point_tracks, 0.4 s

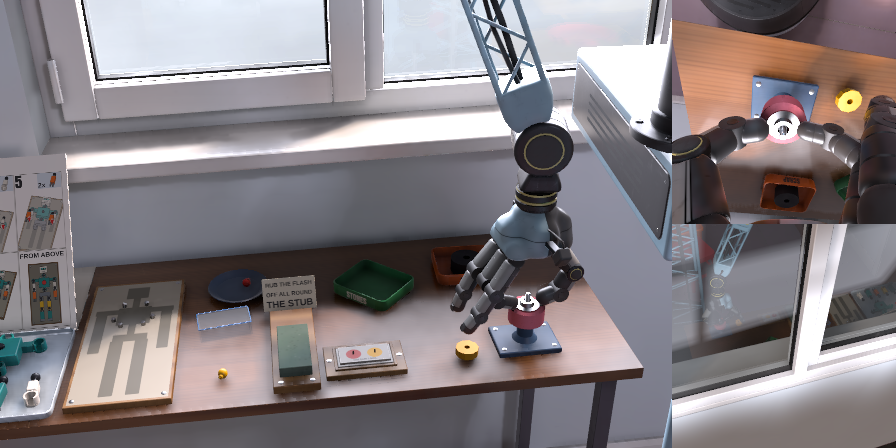R 297 125 1300, 4 88 48, -98 13 -16, 29, tips 0 -28 158, 30 105 172, 0 24 160, -30 101 173. Camera 824, -4 -87 -48
0: (531.4, 236.2, 1.242)
1: (540.2, 300.7, 1.304)
2: (510.4, 305.1, 1.296)
3: (0.000, -0.028, 0.158)
4: (0.030, 0.105, 0.172)
5: (0.000, 0.024, 0.160)
6: (-0.030, 0.101, 0.173)

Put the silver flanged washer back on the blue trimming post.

0: (531.0, 236.2, 1.242)
1: (540.8, 300.4, 1.304)
2: (509.3, 305.5, 1.295)
3: (0.000, -0.030, 0.158)
4: (0.030, 0.106, 0.172)
5: (0.000, 0.026, 0.160)
6: (-0.030, 0.102, 0.173)
